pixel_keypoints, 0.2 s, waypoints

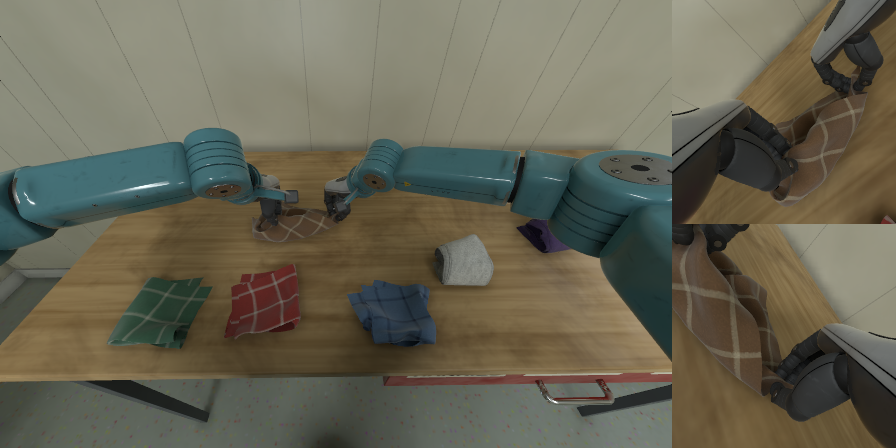R 5 -18 605, -1 70 71, -55 -60 58, 1, tips 17 44 119, 21 58 122, 5 62 122. L -131 -8 511, 1 71 70, 1 70 -71, 0, tips 16 -45 122, 21 -57 126, 4 -55 124. Base. Head 0 45. Camera 1227, 0 -71 -71

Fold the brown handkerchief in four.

R503429497504493494499484501t499497502i500498500m500499501 L425420500t504472484i499526487m501510495 B500500500
